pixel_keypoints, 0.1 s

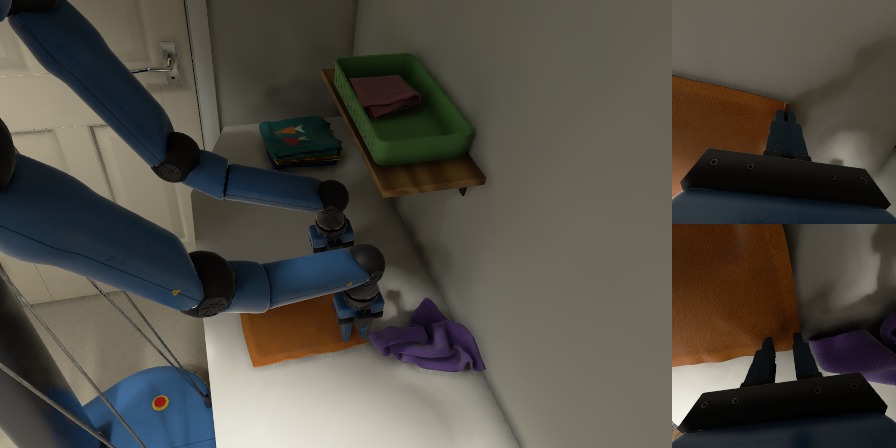R 38 234 1095, -7 71 70, 96 -14 24, 27. L -12 90 1228, -1 65 76, 97 -19 17, 3. Base. Camera 1759, 7 -71 -70

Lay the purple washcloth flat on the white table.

R523613507508665507528659507 L494507500497553499491555500 B500500500
